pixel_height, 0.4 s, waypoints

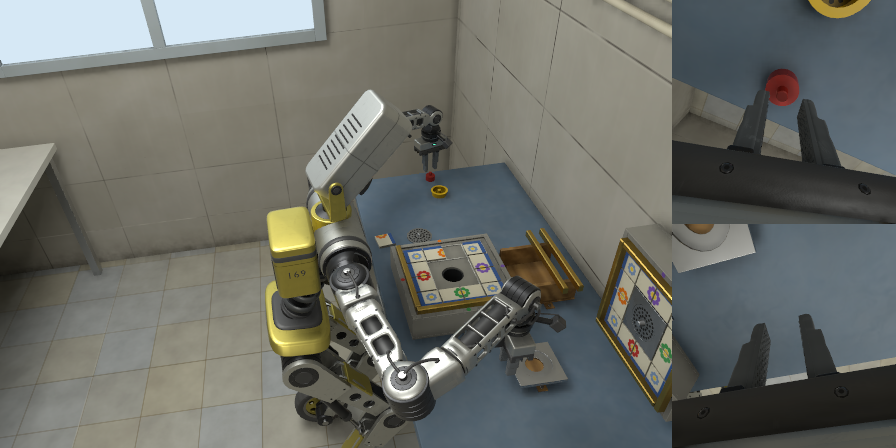R 300 999 765, 0 100 0, 12 0 -99, 28. L 267 1104 1750, 0 100 0, -93 0 -37, 28. Base. Camera 1161, -5 61 79, 100 8 0

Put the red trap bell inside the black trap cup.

L430170038500500500500 B500500500
